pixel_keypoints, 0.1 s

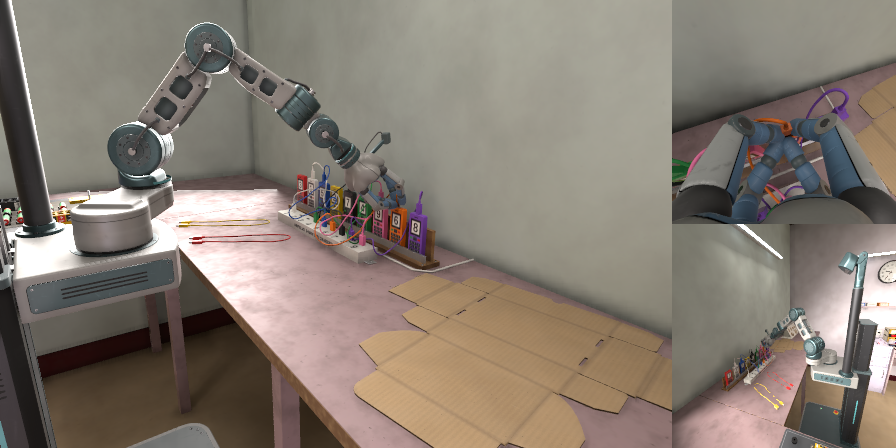R 146 -56 1119, 68 61 40, -31 74 -59, 1, tips 0 -12 153, 20 0 158, 0 8 152, -9 0 152. Base. Camera 416, 1 -95 -30

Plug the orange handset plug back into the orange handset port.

R525420500557464498555470502t500524483i451500457m500466468r535500469 B500500500
